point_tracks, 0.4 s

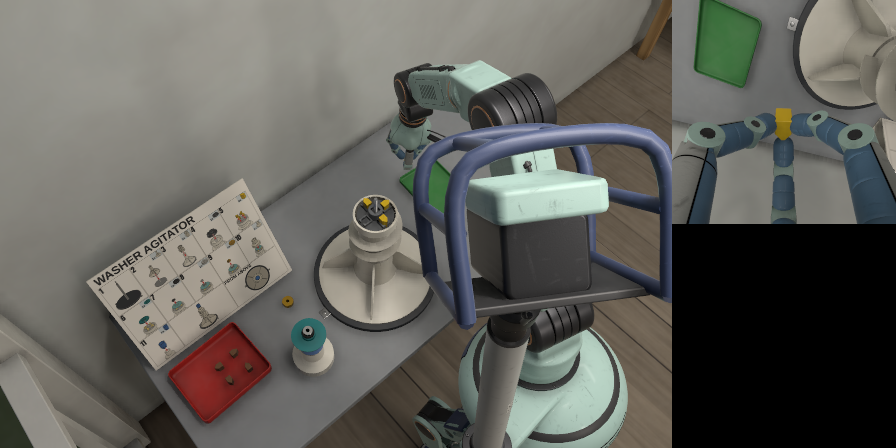R 166 -156 1469, 2 48 88, -89 40 -20, 12, tips 0 -15 146, 12 7 145, -12 6 145. Base. Camera 1463, -5 -52 -85
0: (410.4, 125.0, 1.363)
1: (412.0, 153.9, 1.472)
2: (400.0, 159.2, 1.465)
3: (0.000, -0.015, 0.146)
4: (0.012, 0.007, 0.145)
5: (-0.012, 0.006, 0.145)
base: (0.000, 0.000, 0.000)

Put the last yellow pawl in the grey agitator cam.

0: (397.2, 123.3, 1.259)
1: (395.5, 155.6, 1.367)
2: (391.0, 162.0, 1.358)
3: (0.000, -0.006, 0.141)
4: (0.002, 0.000, 0.139)
5: (-0.002, 0.001, 0.139)
